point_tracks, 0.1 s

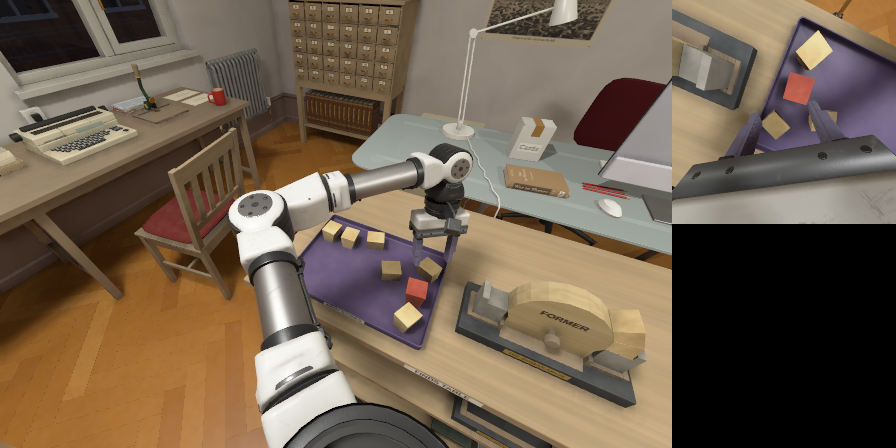R 222 79 627, 3 87 49, -99 10 -11, 66. Base. Camera 617, 0 -73 -68
0: (439.3, 210.8, 0.568)
1: (448.6, 255.1, 0.631)
2: (413.4, 259.1, 0.622)
base: (0.000, 0.000, 0.000)

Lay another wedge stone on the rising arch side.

0: (414.4, 211.9, 0.614)
1: (425.4, 257.4, 0.664)
2: (390.5, 257.1, 0.664)
